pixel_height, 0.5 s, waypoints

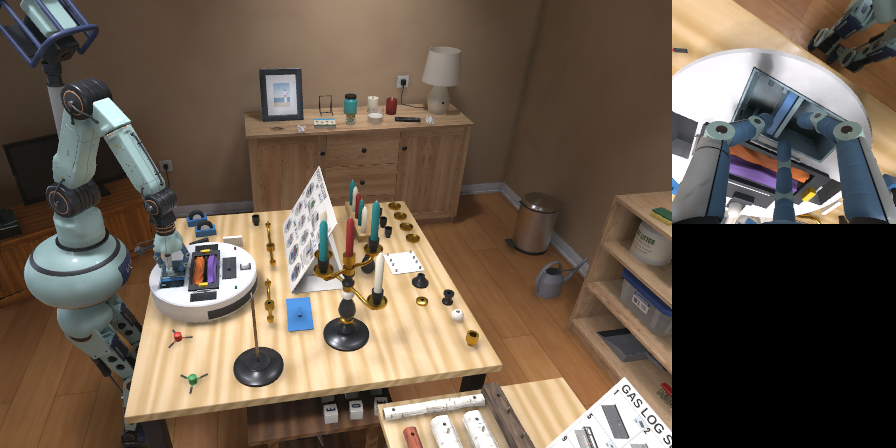R -509 982 1261, 0 100 -2, -18 2 98, 33, tips 0 -23 147, 22 13 147, -22 13 147. Base. Camera 1080, 1 53 85, 100 -2 0

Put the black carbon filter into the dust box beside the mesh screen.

R178252121500557500505t500496500i501501500m498501500 B500500500
